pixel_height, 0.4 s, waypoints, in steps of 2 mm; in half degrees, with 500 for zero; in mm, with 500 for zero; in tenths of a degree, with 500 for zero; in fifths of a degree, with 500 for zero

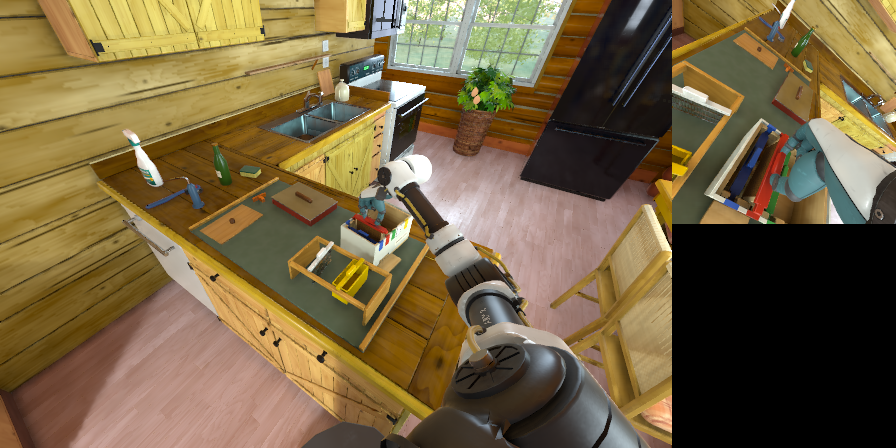R 110 522 635, 3 100 -2, -72 4 69, 19, tips 15 23 124, 14 69 125, 7 45 63, -10 43 56, -22 42 51. Base. Head -36 40. Camera 1518, 0 65 76, 100 0 0

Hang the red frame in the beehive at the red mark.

R370218496499500501485t501513497i502488497m500500500r500500500l501500500 E500500
